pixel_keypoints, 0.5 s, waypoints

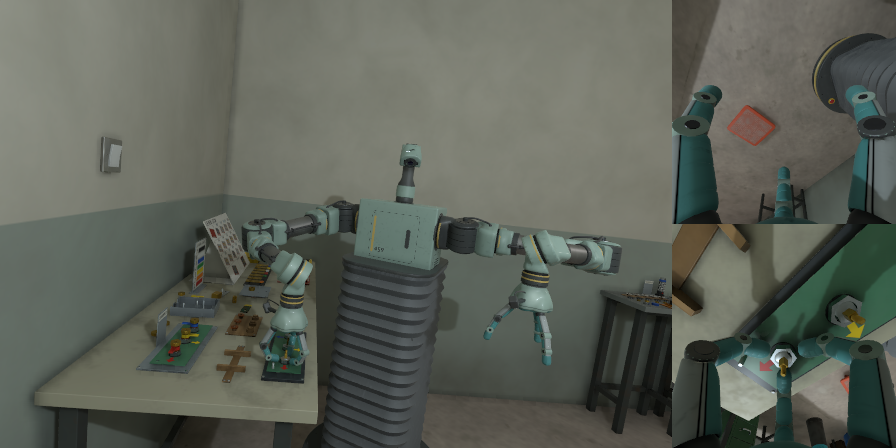R -131 353 964, -11 99 11, 93 7 37, 35, tips 0 -25 132, 22 13 133, -22 13 133. L 462 294 918, -12 99 11, -92 -15 36, 142, tips 0 82 147, 71 -41 147, -71 -41 147. Base. Camera 488, 11 -99 -11

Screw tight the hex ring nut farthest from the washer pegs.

R453635500441703502457700497t500507501i494496500m506496500 L693606500650663501722689499 B500500500
